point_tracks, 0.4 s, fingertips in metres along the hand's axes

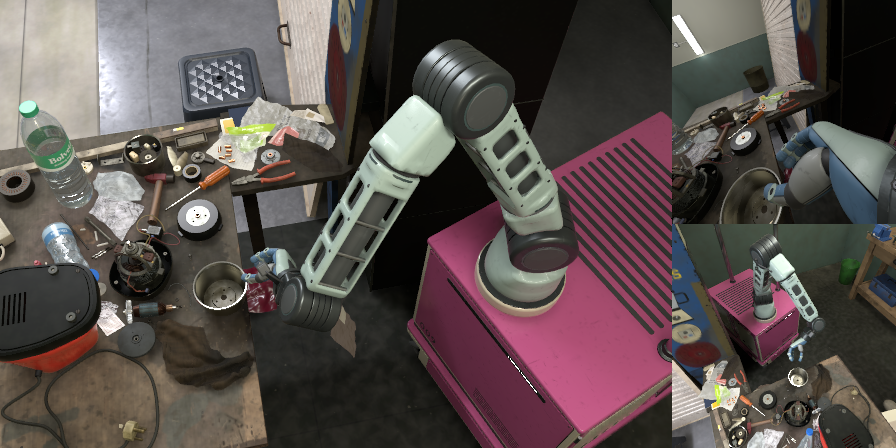R -157 85 1310, -79 17 59, 37 -65 67, 29, tips 12 19 105, 18 60 105, 3 60 105, -10 61 102, -23 63 92. Camera 1274, 0 -54 -84
0: (299.7, 259.4, 1.239)
1: (245.5, 277.1, 1.294)
2: (257.0, 259.2, 1.326)
3 thumb: (0.012, 0.019, 0.105)
4 index: (0.018, 0.060, 0.105)
5 middle: (0.003, 0.060, 0.105)
6 ring: (-0.010, 0.061, 0.102)
7 little: (-0.023, 0.063, 0.092)

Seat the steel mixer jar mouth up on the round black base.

0: (294.7, 256.0, 1.257)
1: (241.4, 273.6, 1.312)
2: (252.9, 256.1, 1.344)
5 middle: (0.003, 0.060, 0.106)
